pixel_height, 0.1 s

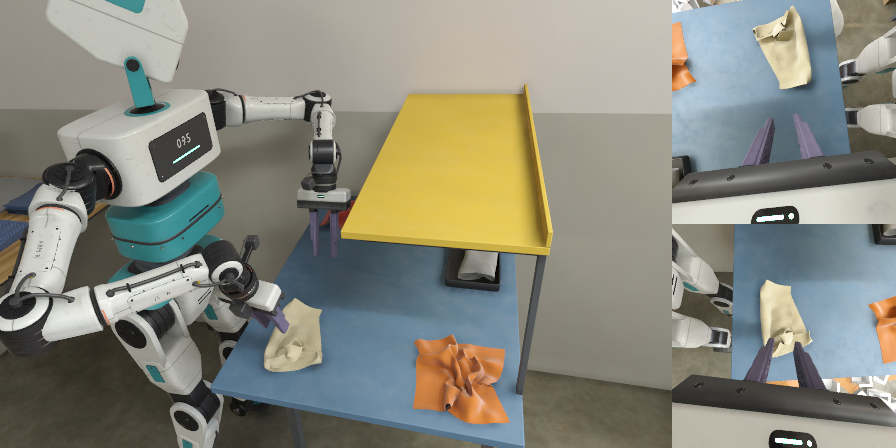R -195 709 770, 17 91 37, 90 0 -43, 36. L -91 709 1030, -7 96 -27, -96 0 27, 36. Base. Camera 841, -4 52 85, 100 9 0

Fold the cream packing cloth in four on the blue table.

R273323132 L324250132500500500500 B500500500
